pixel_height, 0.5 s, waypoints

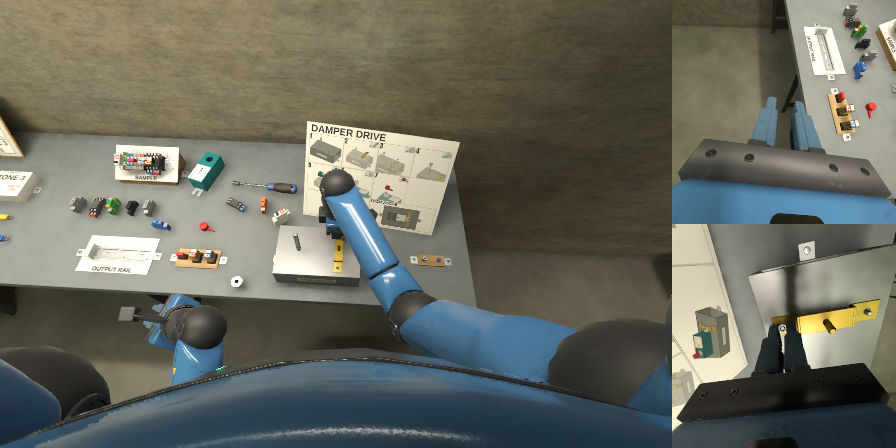R 2 783 407, 0 100 -1, -6 -1 -100, 9. L -386 676 147, -73 64 22, 30 1 95, 22. Base. Camera 881, 0 87 49, 100 0 0

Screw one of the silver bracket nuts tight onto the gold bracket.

R336230097500576500491 L155316204
